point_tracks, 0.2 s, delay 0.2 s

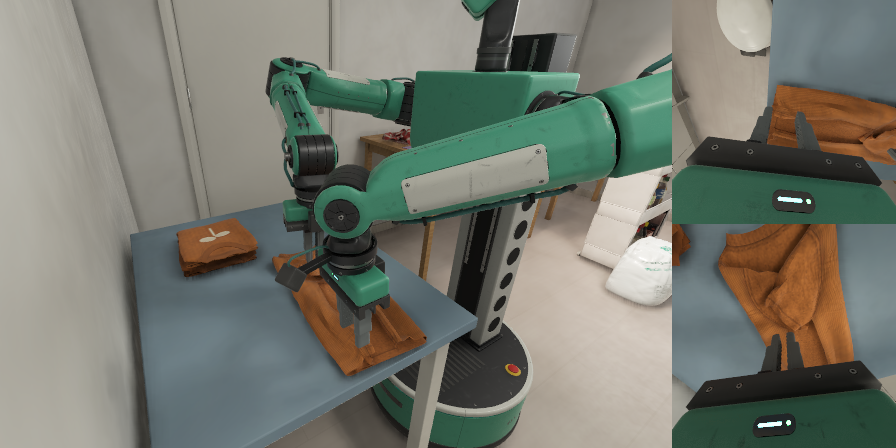R -45 66 675, -2 90 43, 96 -11 26, 9. L 27 155 491, 6 88 48, -48 -39 78, 34. Base. Camera 433, 0 -90 -44
0: (312.3, 200.7, 0.623)
1: (306.1, 256.3, 0.671)
2: (319.9, 254.4, 0.679)
10: (349.8, 260.8, 0.433)
11: (344.1, 315.9, 0.512)
12: (363.0, 339.3, 0.469)
base: (0.000, 0.000, 0.000)

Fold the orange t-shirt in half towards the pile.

0: (337.0, 197.6, 0.608)
1: (325.6, 253.9, 0.658)
2: (344.1, 254.0, 0.660)
10: (350.0, 261.1, 0.433)
11: (344.3, 316.2, 0.512)
12: (363.3, 339.6, 0.469)
